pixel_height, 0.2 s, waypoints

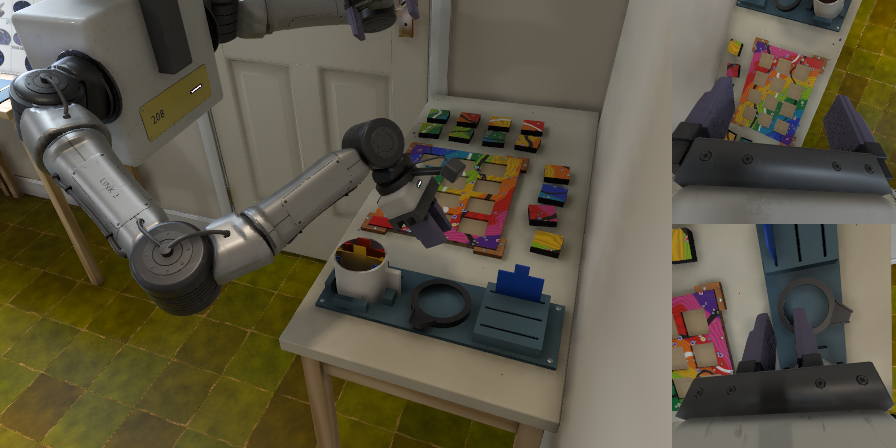R 114 559 668, 53 81 -23, -40 0 -92, 22. L 61 332 989, 16 74 -66, -91 36 18, 94. Base. Camera 697, -5 62 78, 100 8 0

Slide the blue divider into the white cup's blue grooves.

R467237136500500499500 L384020365
